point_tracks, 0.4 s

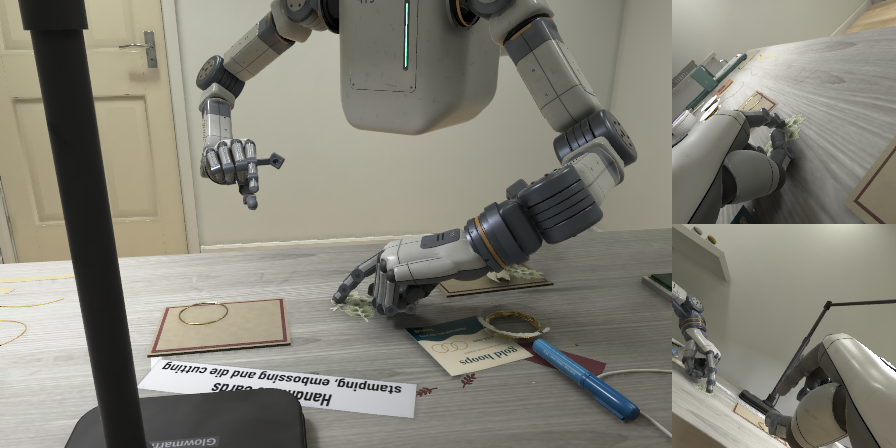R -124 -45 830, 31 71 -63, 16 -69 -70, 8, tips 15 30 124, 15 63 125, 7 44 74, -10 40 66, -22 39 59. L 63 112 629, -29 88 37, 93 35 -9, 0, tips 33 -78 95, 29 -113 120, 6 -41 64, -10 -38 59, -22 -37 55. Camera 296, -2 -95 -32
0: (235.8, 142.4, 0.906)
1: (251.2, 199.3, 0.840)
2: (252.1, 185.5, 0.820)
3: (0.015, 0.030, 0.124)
4: (0.015, 0.063, 0.125)
5: (0.007, 0.044, 0.074)
6: (-0.010, 0.040, 0.066)
7: (-0.022, 0.039, 0.059)
10: (428.1, 229.2, 0.584)
11: (399.0, 326.0, 0.628)
12: (382.3, 319.6, 0.630)
13: (0.033, -0.078, 0.095)
14: (0.029, -0.113, 0.120)
15: (0.006, -0.041, 0.064)
16: (-0.010, -0.038, 0.059)
17: (-0.022, -0.037, 0.055)

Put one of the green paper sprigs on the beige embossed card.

0: (235.7, 143.4, 0.907)
1: (251.3, 200.1, 0.841)
2: (252.2, 185.8, 0.820)
3: (0.014, 0.030, 0.125)
4: (0.015, 0.064, 0.125)
7: (-0.021, 0.039, 0.059)
10: (425.9, 229.9, 0.587)
11: (398.0, 326.5, 0.631)
12: (381.2, 320.2, 0.633)
14: (0.028, -0.106, 0.123)
17: (-0.022, -0.038, 0.055)
